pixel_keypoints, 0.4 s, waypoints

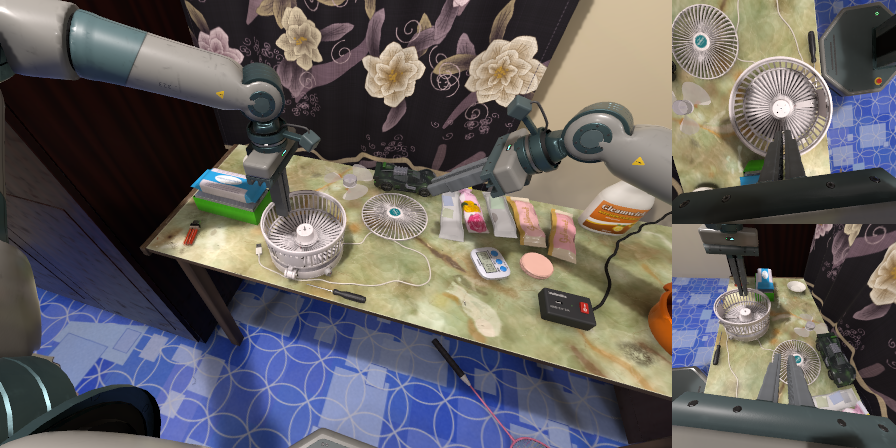R 206 -77 631, -60 19 78, 53 -63 56, 12. L -115 -34 682, 1 66 75, -30 72 -63, 4. Base. Head 17 48. Camera 615, 0 -66 -75

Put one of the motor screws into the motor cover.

R658412501 L441436555446503545451489550 B500500500
